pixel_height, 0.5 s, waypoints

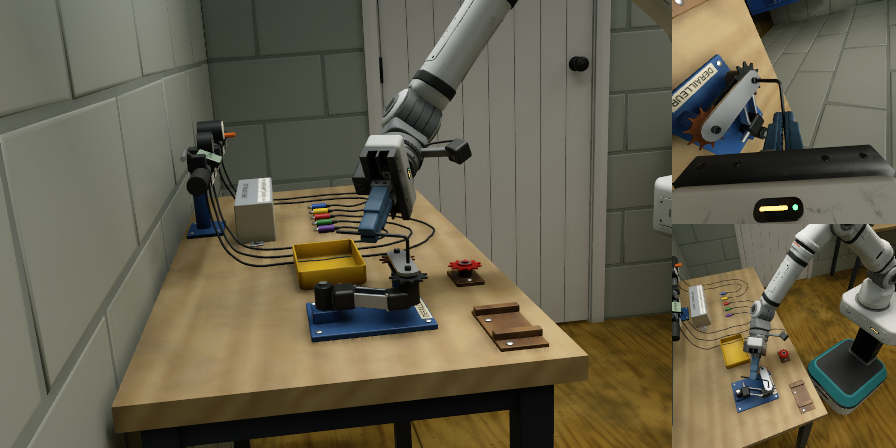R 26 232 868, -34 50 -80, -18 -87 -47, 3. Camera 352, -2 25 97, 100 7 0

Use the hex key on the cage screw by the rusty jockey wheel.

R369222127499503500497
